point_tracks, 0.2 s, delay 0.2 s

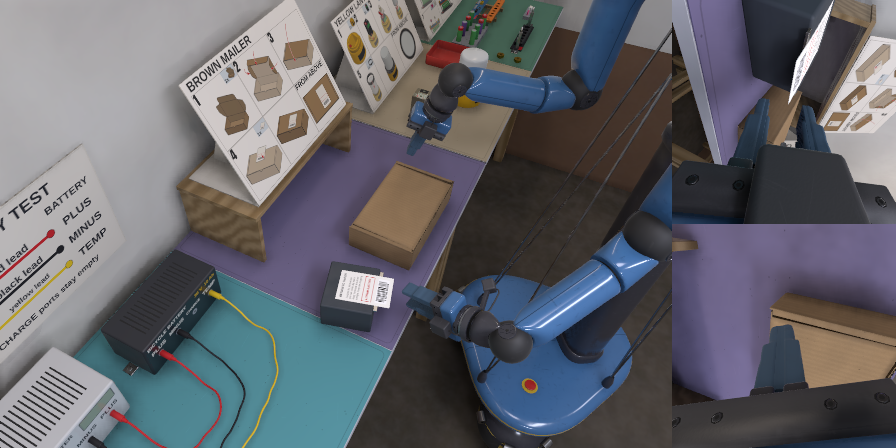R 192 -191 1348, -32 57 76, 93 35 12, 0. L 159 150 1106, -69 -27 67, -30 -73 -61, 30. Base. Camera 1012, 1 -66 -75
0: (433.0, 113.2, 1.257)
1: (407.6, 146.0, 1.347)
2: (414.8, 149.0, 1.349)
10: (460.7, 318.2, 1.026)
11: (408.9, 287.5, 1.091)
12: (414.1, 303.2, 1.122)
base: (0.000, 0.000, 0.000)

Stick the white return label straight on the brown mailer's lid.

0: (428.4, 110.8, 1.258)
1: (404.5, 144.4, 1.349)
2: (412.2, 147.5, 1.351)
10: (458.7, 323.4, 1.023)
11: (406.3, 292.0, 1.084)
12: (412.0, 306.2, 1.117)
